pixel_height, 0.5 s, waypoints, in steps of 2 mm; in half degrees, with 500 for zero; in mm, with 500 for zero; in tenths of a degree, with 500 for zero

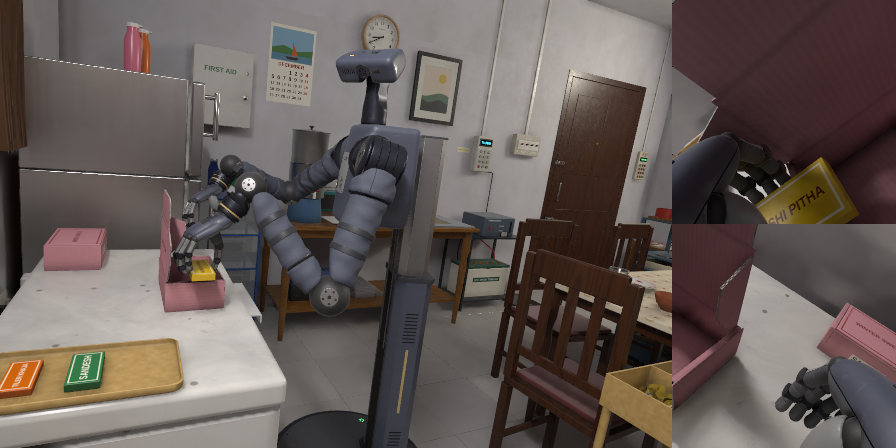R -380 301 1309, 15 97 -20, -82 1 -58, 49, tips 15 15 124, 21 79 126, 3 79 126, -13 79 122, -27 81 109. L -288 321 971, 0 100 0, 90 0 43, 47, tips 15 -15 124, 21 -77 125, 4 -77 125, -13 -78 122, -27 -73 109. Base. Camera 1281, 2 19 98, 99 -10 0

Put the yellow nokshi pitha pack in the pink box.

R203225490500500500501t500500500i500500500m500500500r500500500l500500500 L191262469501500500485t500488498i500507499m500504499r500502499l500500500 B500500500
